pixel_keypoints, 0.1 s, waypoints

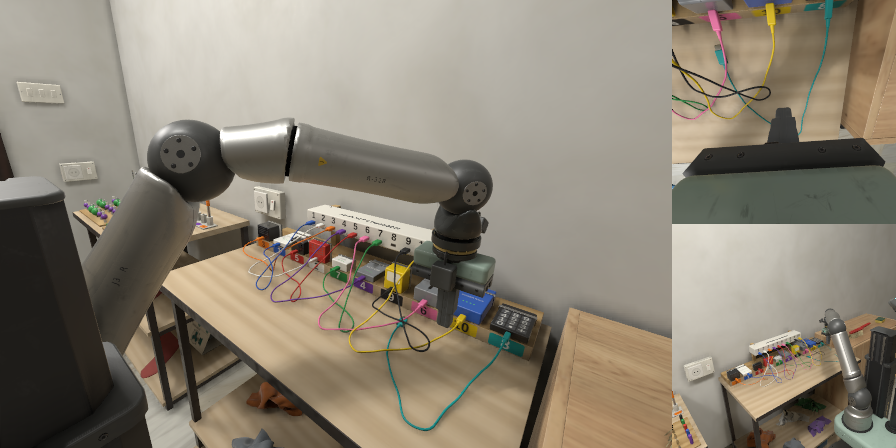R 183 157 508, 2 94 34, 76 21 -61, 0. Base. Camera 423, 2 -95 -31

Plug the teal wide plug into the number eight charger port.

R604540485590632493604642487 B500500500
